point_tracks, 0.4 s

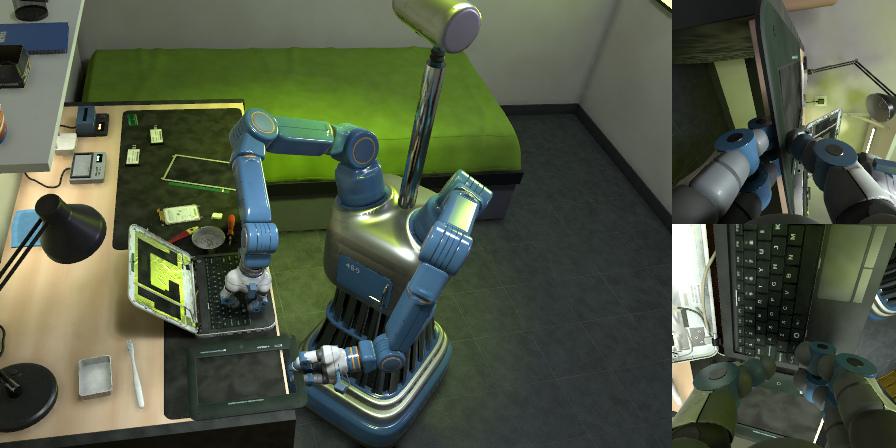R -228 189 1624, -26 72 64, 93 1 37, 16, tips 0 -19 113, 15 19 116, -15 20 116. L -88 345 1580, -98 17 -3, -11 -74 -67, 0, tips 0 11 115, 16 -10 119, -15 -8 120. Camera 1324, 9 -74 -67
0: (250.7, 267.0, 1.547)
1: (234.4, 300.4, 1.617)
2: (249.0, 300.0, 1.630)
3: (0.000, -0.019, 0.113)
4: (0.015, 0.019, 0.116)
5: (-0.015, 0.020, 0.116)
10: (347.6, 359.2, 1.583)
11: (297.3, 365.7, 1.573)
12: (298.6, 370.7, 1.586)
13: (0.000, 0.011, 0.115)
14: (0.016, -0.010, 0.119)
15: (-0.015, -0.008, 0.120)

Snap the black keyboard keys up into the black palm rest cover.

0: (250.7, 267.1, 1.547)
1: (220.1, 300.9, 1.604)
2: (262.8, 299.7, 1.643)
3: (0.000, -0.064, 0.117)
4: (0.015, 0.059, 0.119)
5: (-0.015, 0.059, 0.119)
10: (347.6, 359.2, 1.583)
11: (297.3, 365.8, 1.573)
12: (298.6, 370.7, 1.586)
13: (-0.001, -0.006, 0.101)
14: (0.017, 0.007, 0.107)
15: (-0.013, 0.017, 0.102)
